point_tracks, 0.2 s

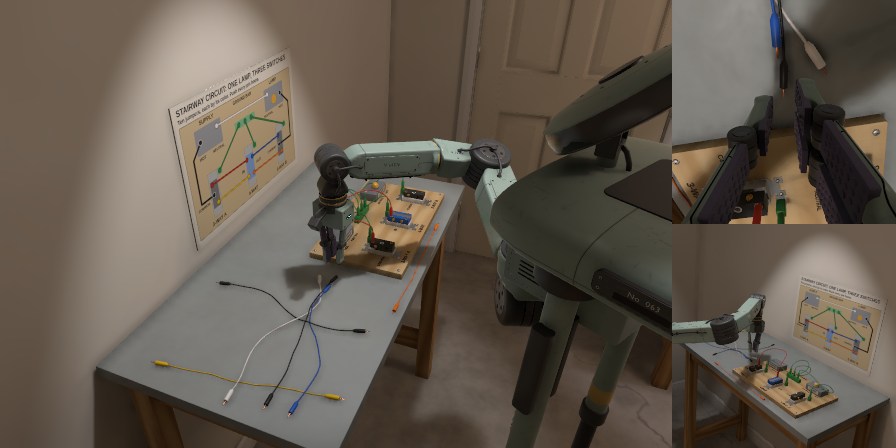R -3 73 1274, 3 84 54, -83 -29 49, 17. Base. Camera 823, -2 -84 -54
0: (332.4, 210.8, 1.210)
1: (340.1, 255.3, 1.265)
2: (327.7, 250.6, 1.283)
base: (0.000, 0.000, 0.000)

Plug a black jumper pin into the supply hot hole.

0: (331.4, 214.5, 1.211)
1: (339.1, 258.8, 1.267)
2: (326.7, 254.0, 1.285)
